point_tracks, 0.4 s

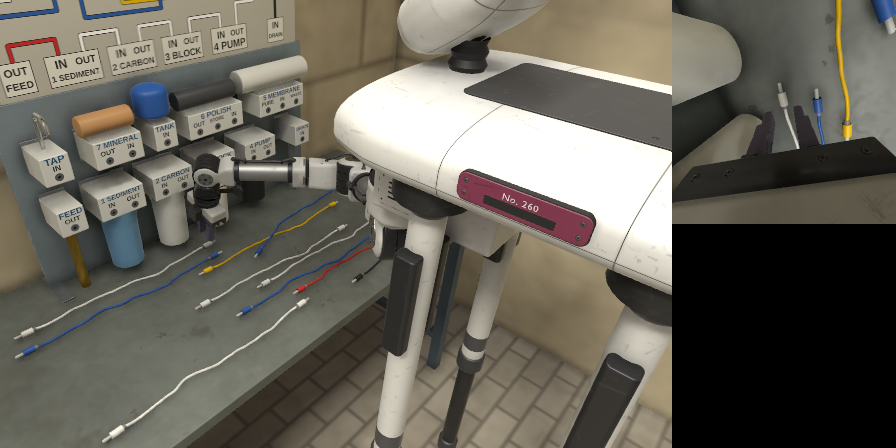R -359 23 1385, -20 69 70, 70 60 -40, 28. Base. Camera 855, 3 -83 -55
0: (205.8, 199.9, 1.302)
1: (200.0, 226.0, 1.395)
2: (210.3, 236.5, 1.376)
base: (0.000, 0.000, 0.000)

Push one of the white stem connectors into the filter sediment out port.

0: (206.6, 201.6, 1.307)
1: (200.8, 227.6, 1.400)
2: (211.0, 238.1, 1.381)
